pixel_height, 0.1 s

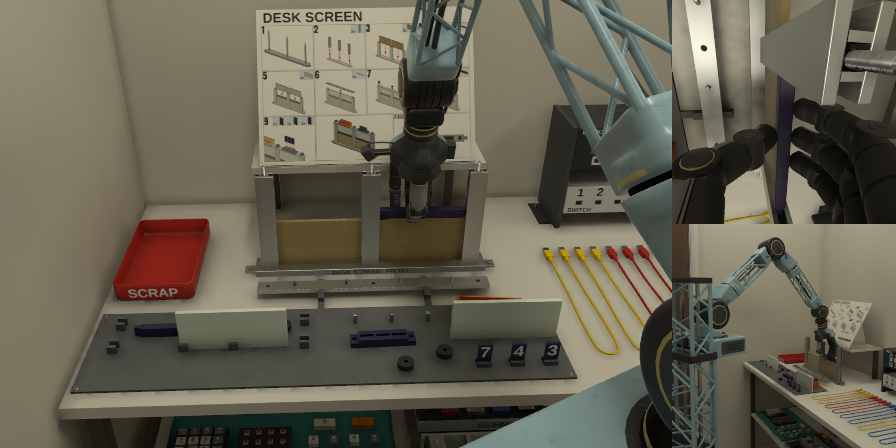R 140 623 1101, -1 97 25, -3 -25 97, 12, tips 0 -19 176, 30 17 178, 0 17 179, -30 17 179. Base. Camera 761, -1 52 86, 100 1 0

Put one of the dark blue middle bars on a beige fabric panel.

R412193163500500500502t500498500i500502500m500502500r500502500 B500500500
